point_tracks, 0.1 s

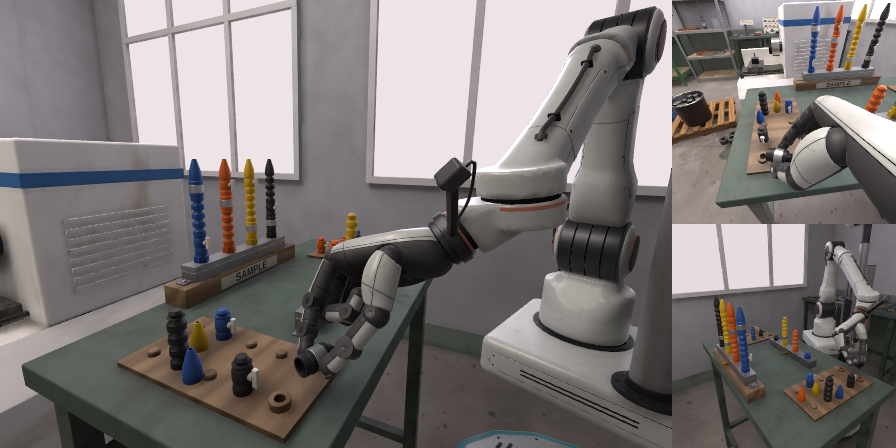R -19 151 392, -47 86 -21, -66 -19 72, 10, tips 22 44 176, 22 87 179, 9 64 89, -14 61 80, -31 59 73. Base. Camera 1108, 1 -98 -20
0: (364.6, 261.2, 0.417)
1: (327.2, 355.5, 0.381)
2: (311.4, 343.7, 0.403)
3: (0.022, 0.044, 0.176)
4: (0.022, 0.087, 0.179)
5: (0.009, 0.064, 0.089)
6: (-0.014, 0.061, 0.080)
7: (-0.031, 0.059, 0.073)
base: (0.000, 0.000, 0.000)

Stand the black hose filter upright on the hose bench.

0: (359.4, 245.6, 0.408)
1: (325.0, 340.6, 0.387)
2: (313.6, 332.9, 0.400)
3: (0.023, 0.058, 0.172)
4: (0.024, 0.073, 0.175)
6: (-0.015, 0.061, 0.080)
7: (-0.030, 0.059, 0.073)
